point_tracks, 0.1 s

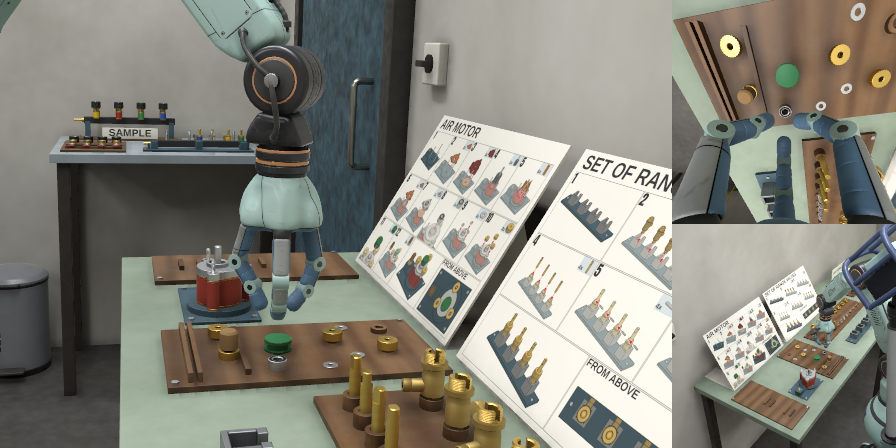R -67 89 911, -5 97 22, 91 13 -38, 25, tips 0 -21 146, 18 10 146, -18 10 146. Base. Camera 364, 4 -98 -22
0: (280.2, 198.2, 0.884)
1: (259.2, 297.6, 0.919)
2: (294.2, 304.4, 0.902)
3: (0.000, -0.021, 0.146)
4: (0.018, 0.010, 0.146)
5: (-0.018, 0.010, 0.146)
base: (0.000, 0.000, 0.000)

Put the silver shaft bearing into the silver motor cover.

0: (282.4, 220.3, 0.880)
1: (260.6, 319.2, 0.916)
2: (298.6, 327.1, 0.896)
3: (0.000, -0.023, 0.146)
4: (0.020, 0.011, 0.147)
5: (-0.020, 0.012, 0.146)
